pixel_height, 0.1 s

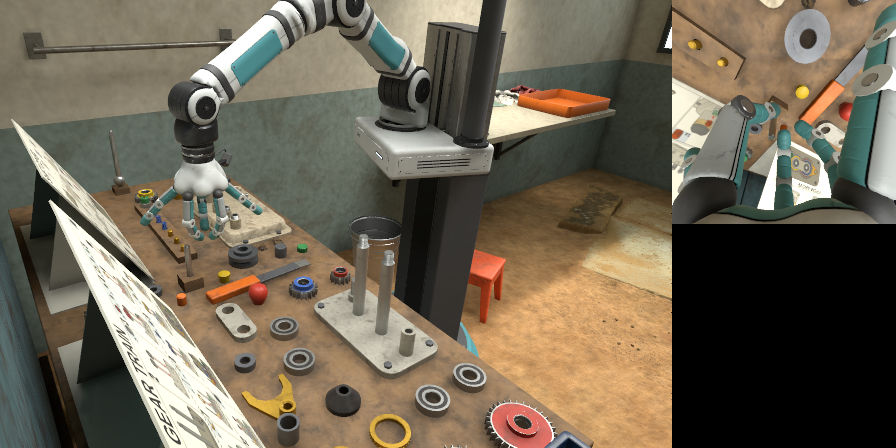R -246 457 862, 0 100 -1, 31 -1 -95, 26, tips 0 -20 146, 113 -36 130, 13 17 146, -12 17 146, -112 -37 129. Base. Camera 572, 2 45 89, 100 -4 0

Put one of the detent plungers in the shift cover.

R197220112501500500498t500502499i500500500m499498499r501498499l500501500 B500500500
